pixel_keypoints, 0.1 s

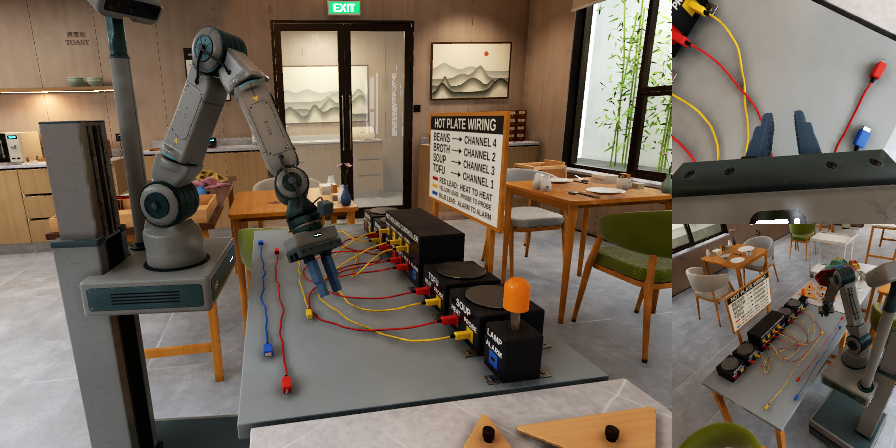R -13 129 868, 35 92 -14, -73 18 -65, 24. Base. Camera 441, -3 -97 -24

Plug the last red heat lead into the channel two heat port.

R465523456491608445472616450 B500500500
